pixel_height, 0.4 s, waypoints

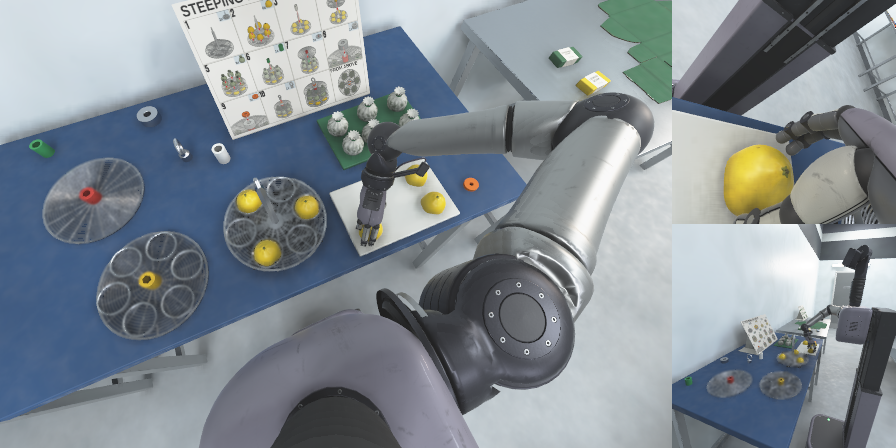R 80 608 250, 0 100 0, -27 0 -96, 64, tips 12 1 105, 20 78 106, 5 77 105, -8 33 55. Base. Head -24 67. Camera 643, 0 92 39, 100 0 0

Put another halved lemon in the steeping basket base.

R370226028500500500490t500504500i500495500m500494500r500500499 B500500500
